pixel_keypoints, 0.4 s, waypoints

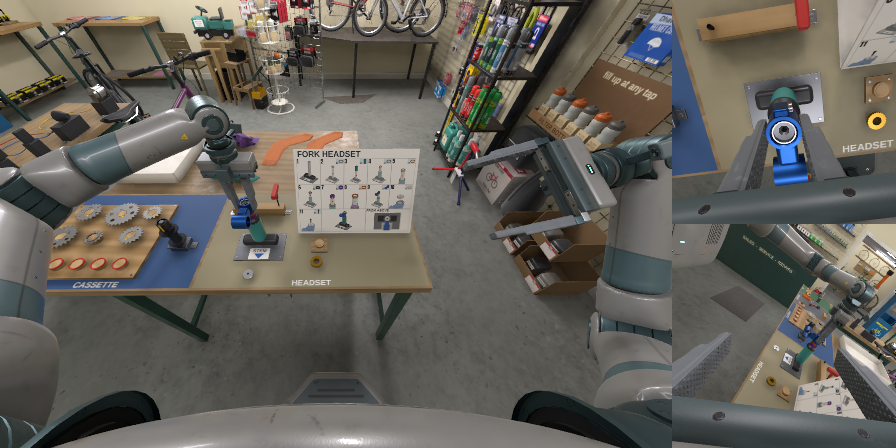R 273 -47 410, -96 24 15, -19 -94 27, 128. L -269 -57 669, 0 64 77, 100 -1 1, 38. Base. Head 0 50. Camera 674, 0 -64 -77

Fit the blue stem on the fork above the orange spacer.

R719434500663518500633408500 L395421500421470500397470500 B500500500
